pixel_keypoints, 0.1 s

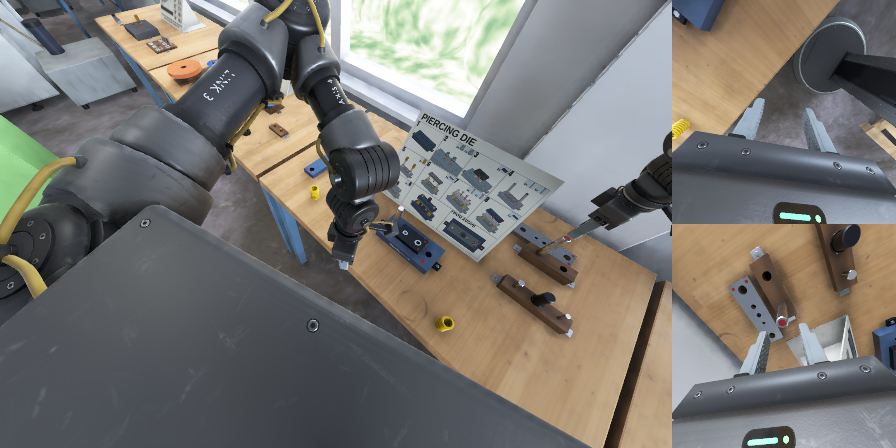R 630 14 574, 0 53 85, -88 41 -26, 42. L 28 77 570, 0 53 85, -28 82 -50, 54. Base. Camera 676, 0 -53 -85

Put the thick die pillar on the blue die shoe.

R793467513749502510734516511 L512508500 B500500500
